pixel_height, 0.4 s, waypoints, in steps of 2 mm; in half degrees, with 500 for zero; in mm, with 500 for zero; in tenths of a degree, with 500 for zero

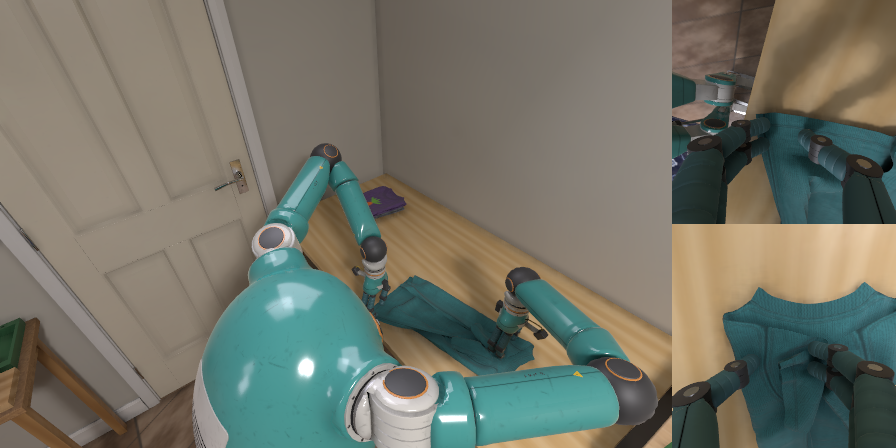R 354 872 572, -1 100 0, -80 -1 -60, 50, tips 0 -34 145, 12 33 146, -12 32 146. L 23 870 733, -1 100 0, 68 1 74, 29, tips 0 23 146, 12 -22 147, -12 -22 147. Base. Camera 1654, -7 59 80, 99 12 0

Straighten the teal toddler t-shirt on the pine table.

R505343390500500500502t500500500i500501500m500503501 L376307388500500500501t500500500i500500500m500499500 B500500500
